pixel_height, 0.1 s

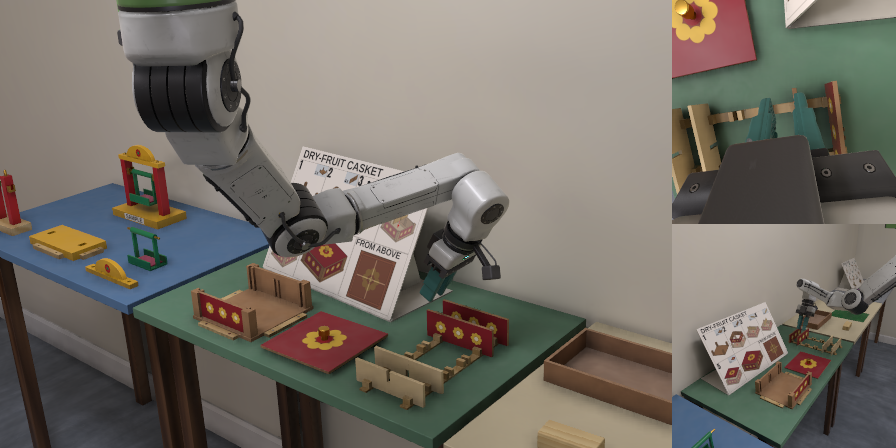R 139 697 1479, -35 88 32, 67 0 74, 22. Base. Camera 810, -2 35 94, 100 6 0

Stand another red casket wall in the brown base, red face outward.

R457295112500500500500 B500500500
